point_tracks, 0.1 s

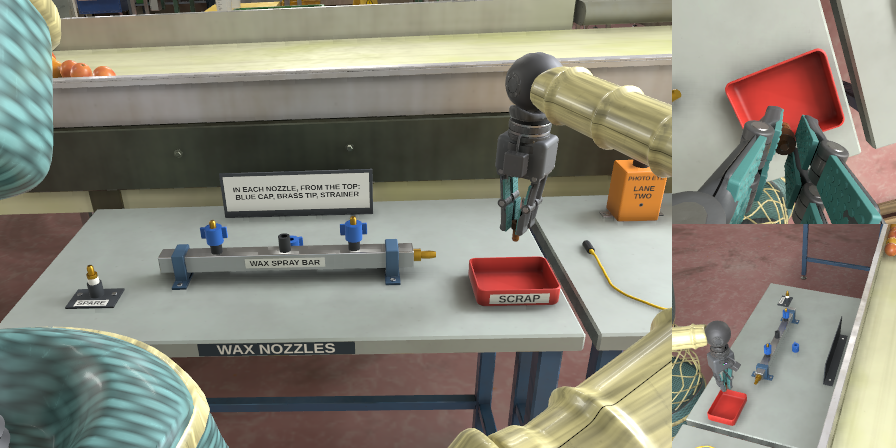R 306 -10 1026, 3 89 46, 78 27 -57, 15. Camera 623, -5 -89 -46
0: (525.5, 150.2, 0.970)
1: (507.5, 214.6, 1.036)
2: (526.9, 220.1, 1.016)

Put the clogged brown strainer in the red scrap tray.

0: (530.5, 164.1, 0.980)
1: (516.6, 228.0, 1.042)
2: (527.1, 231.8, 1.029)
